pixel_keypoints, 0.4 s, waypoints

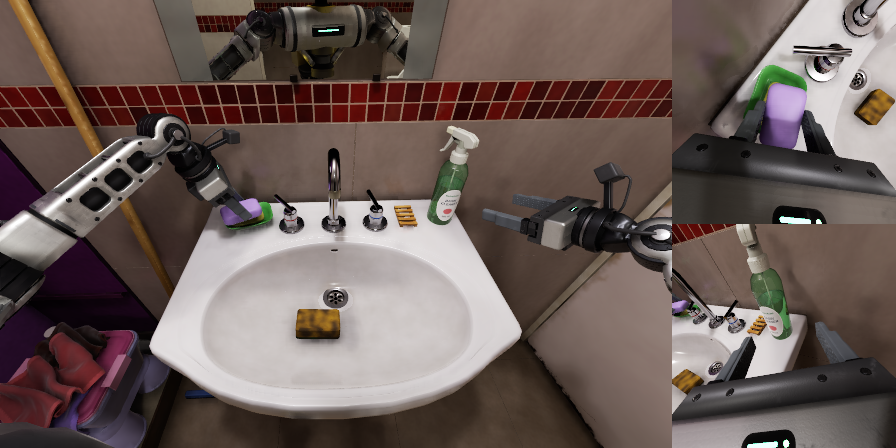R 330 -33 528, -48 -29 83, 86 -34 38, 84. L -213 -38 609, 34 53 78, 49 60 -63, 51. Base. Head 17 42. Camera 1277, 0 -74 -67

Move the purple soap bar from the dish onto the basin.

R742501500 L347456371398510432375493398 B500500500
